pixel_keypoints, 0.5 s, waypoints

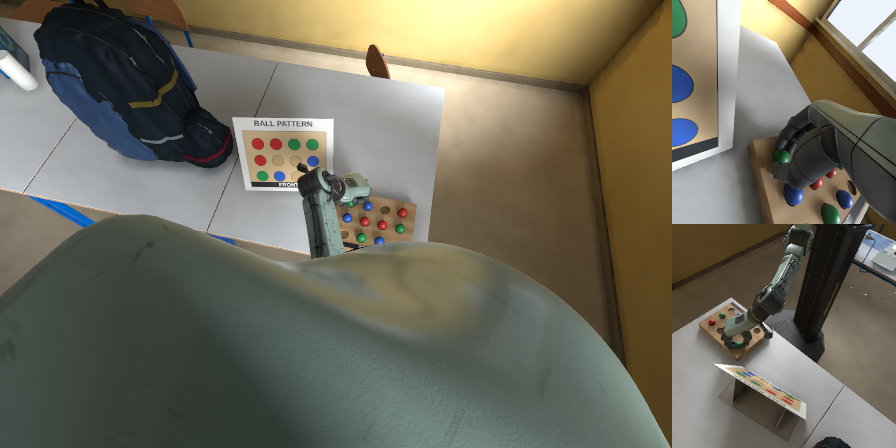R 44 -77 1030, 0 41 91, 85 -49 22, 23, tips 19 35 148, 31 76 149, 8 78 149, -13 49 78. Camera 1717, 0 -41 -91

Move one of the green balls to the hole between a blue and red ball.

R514431493509464495516458492t500506499i499497500m500496499r500500494
